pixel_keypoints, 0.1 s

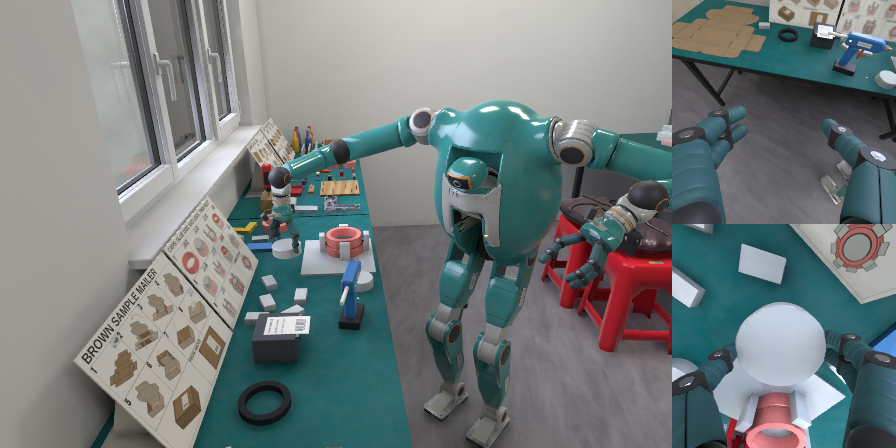R -174 67 1535, 3 93 38, -67 -26 69, 94, tips 0 -60 146, 12 51 146, -12 52 147. L 493 97 986, -74 66 14, -17 -38 91, 83, tips 0 51 146, 12 -49 146, -12 -49 147. Base. Camera 761, -4 -92 -39

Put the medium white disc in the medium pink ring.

R446479500458534504440522497t500511501i500492500m500492500 L765511500t500499500i500499501m500500500 B500500498
